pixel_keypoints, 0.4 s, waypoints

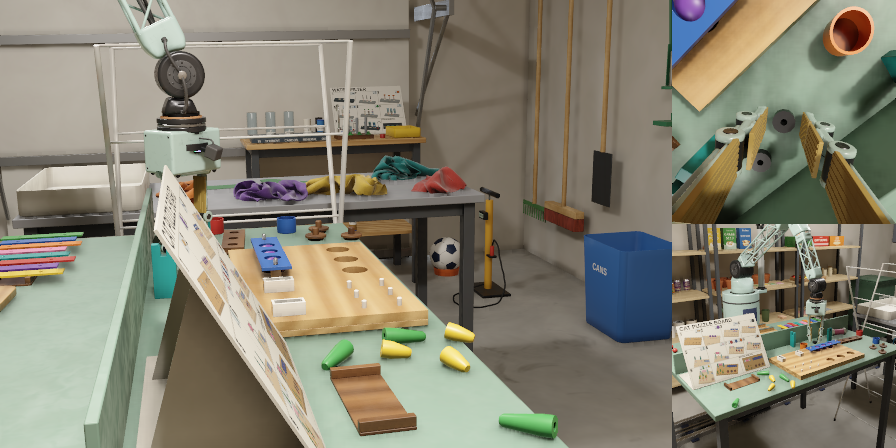R -281 60 1512, 1 98 20, -62 17 -77, 44. Base. Camera 396, -2 -98 -20

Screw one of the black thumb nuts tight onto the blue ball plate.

R349459501365547501339557501
